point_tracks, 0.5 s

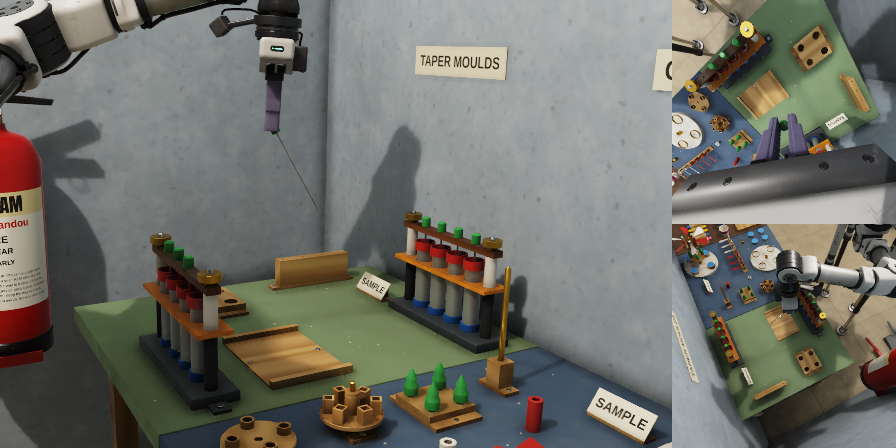R -95 -150 1096, -8 97 22, -10 -22 97, 12. Base. Camera 1237, 3 -97 -23
0: (275.8, 38.4, 1.070)
1: (271.1, 122.6, 1.081)
2: (270.7, 120.6, 1.112)
base: (0.000, 0.000, 0.000)

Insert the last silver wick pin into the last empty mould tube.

0: (268.6, 33.7, 1.028)
1: (255.6, 119.8, 1.035)
2: (250.5, 118.6, 1.053)
